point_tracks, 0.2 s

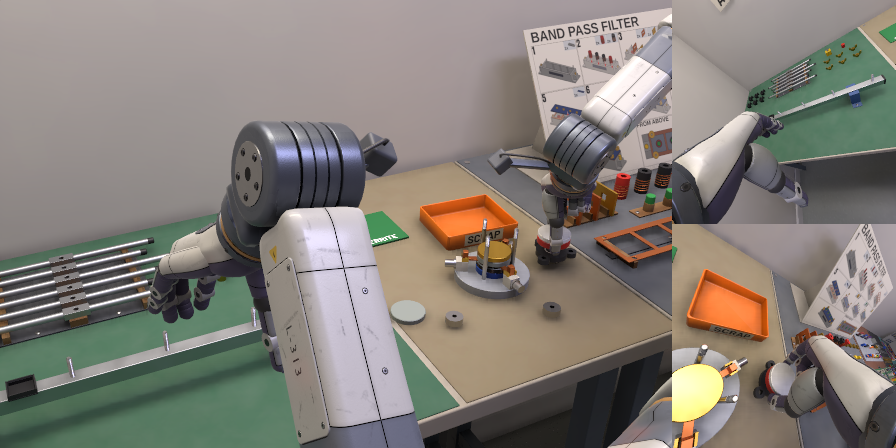R 337 18 1192, 9 86 49, 16 -50 85, 29, tips 16 16 124, 15 76 126, 6 45 63, -10 43 55, -22 42 51. L -89 93 684, 1 86 50, 72 35 -61, 96, tips 15 12 123, 21 -106 124, 4 -106 125, -13 -107 122, -28 -104 102. Base. Camera 665, -1 -86 -50
0: (556.8, 164.4, 1.133)
1: (554.4, 242.7, 1.171)
2: (551.8, 226.3, 1.213)
3: (0.016, 0.016, 0.124)
4: (0.015, 0.076, 0.126)
5: (0.006, 0.045, 0.063)
6: (-0.010, 0.043, 0.055)
7: (-0.022, 0.042, 0.051)
10: (224.1, 209.2, 0.623)
11: (278.4, 357.0, 0.649)
12: (194.9, 300.6, 0.719)
13: (0.015, 0.012, 0.123)
14: (0.021, -0.106, 0.124)
15: (0.004, -0.106, 0.125)
16: (-0.013, -0.107, 0.122)
17: (-0.028, -0.104, 0.102)
base: (0.000, 0.000, 0.000)

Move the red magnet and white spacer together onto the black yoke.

0: (556.0, 169.9, 1.137)
1: (553.2, 245.2, 1.182)
2: (551.4, 233.6, 1.211)
3: (0.017, 0.027, 0.123)
4: (0.016, 0.066, 0.124)
6: (-0.010, 0.044, 0.055)
7: (-0.021, 0.041, 0.051)
10: (224.1, 209.1, 0.624)
11: (278.4, 357.0, 0.649)
12: (195.0, 300.5, 0.719)
